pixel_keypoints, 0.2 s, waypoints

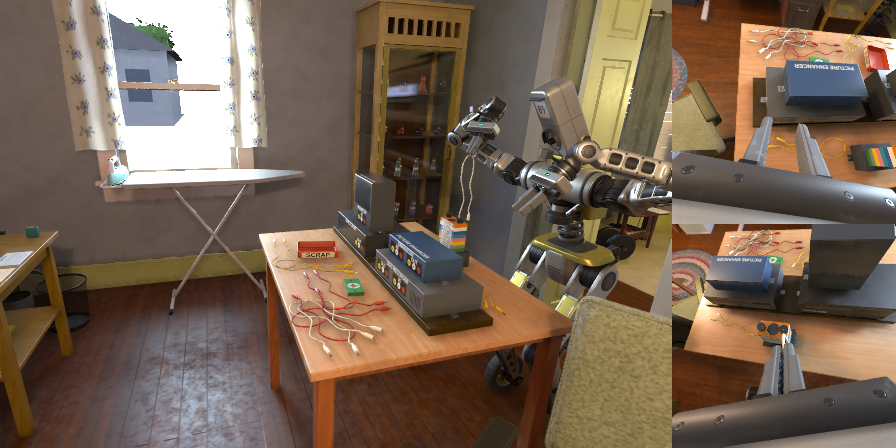R 512 -275 1532, -50 86 -11, -60 -25 76, 3. L 504 -43 1097, -70 69 19, -5 -32 95, 30. Base. Camera 1409, 2 -95 -31

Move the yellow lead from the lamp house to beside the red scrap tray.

R647352500636391497629390503 L718428500 B500500500
